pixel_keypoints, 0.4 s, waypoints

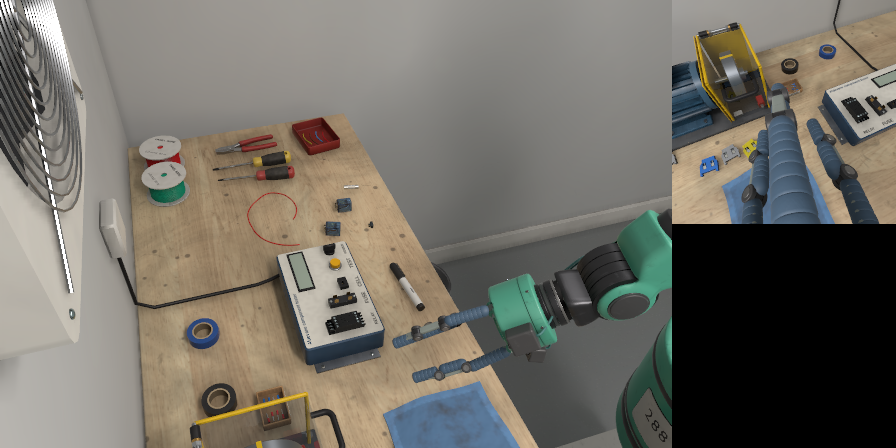R 115 190 852, -86 38 34, -32 -92 23, 59. Camera 951, 0 -73 -68

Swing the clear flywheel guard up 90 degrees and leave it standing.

R609753527541823501526754499
